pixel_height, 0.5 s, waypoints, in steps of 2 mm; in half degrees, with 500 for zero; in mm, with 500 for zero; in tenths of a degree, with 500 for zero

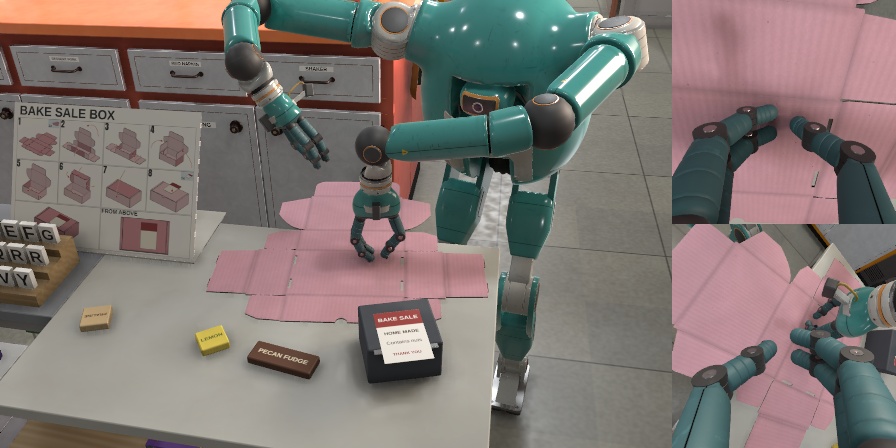R -71 670 1249, 54 82 -17, 41 -43 -81, 12, tips 0 -15 146, 12 14 147, -12 14 147. L 44 821 1131, 1 100 0, 100 -1 -5, 11, tips 0 14 145, 12 -14 146, -12 -14 146. Base. Camera 1600, -3 55 83, 100 5 0

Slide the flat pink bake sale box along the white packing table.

R315157465500500500501t500500500i500500500m500500500 L382251387500502499505t500504501i500499501m500499501 B500500500
